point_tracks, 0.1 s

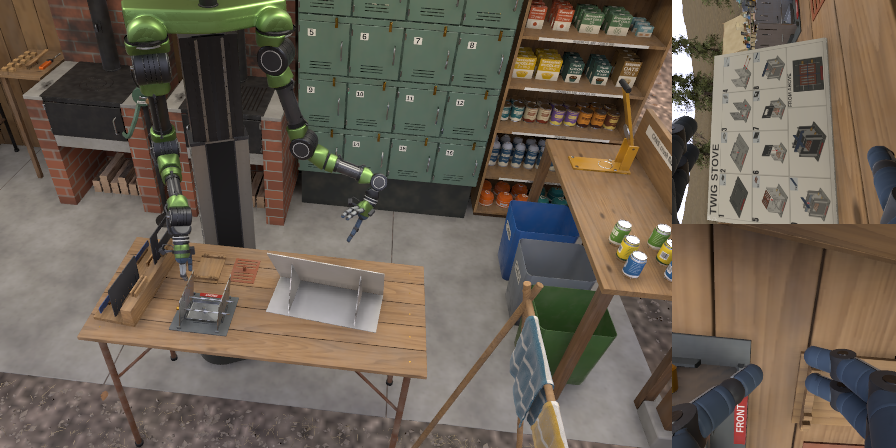R -576 188 2078, -4 75 66, -9 -66 75, 32, tips 0 -25 146, 12 24 147, -12 24 146. L 49 15 2192, -61 65 -45, 10 63 77, 126, tips 0 75 145, 12 -74 147, -12 -74 147. Base. Camera 1565, 4 -77 -64
0: (181.0, 249.2, 1.999)
1: (184.7, 276.6, 2.058)
2: (186.2, 266.9, 2.097)
3: (0.000, -0.025, 0.146)
4: (0.012, 0.024, 0.147)
5: (-0.012, 0.024, 0.146)
10: (364.2, 207.8, 2.246)
11: (348.5, 237.7, 2.248)
12: (345.4, 215.3, 2.135)
13: (0.000, 0.075, 0.145)
14: (0.012, -0.074, 0.147)
15: (-0.012, -0.074, 0.147)
base: (0.000, 0.000, 0.000)

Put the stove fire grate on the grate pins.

0: (196.6, 239.0, 2.035)
1: (200.8, 265.6, 2.098)
2: (199.4, 256.2, 2.134)
10: (364.2, 207.9, 2.245)
11: (348.6, 237.8, 2.248)
12: (345.4, 215.4, 2.135)
